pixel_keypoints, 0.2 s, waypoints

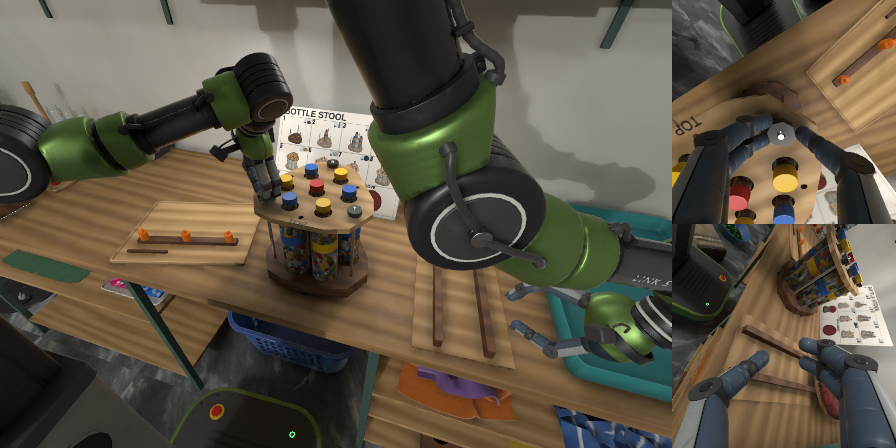R 300 141 497, -62 4 78, -3 -100 3, 32, tips 0 -25 145, 12 24 147, -12 24 147. L -157 -71 653, 0 77 64, -64 -49 59, 25, tips 0 21 146, 12 -21 146, -12 -22 146. Base. Camera 604, 0 -77 -64

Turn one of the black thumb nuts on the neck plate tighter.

R781653500683650500681606500t500500500i500500500m500500500 L417370500422444496430455504t500492498i500506499m500506499 B500500500
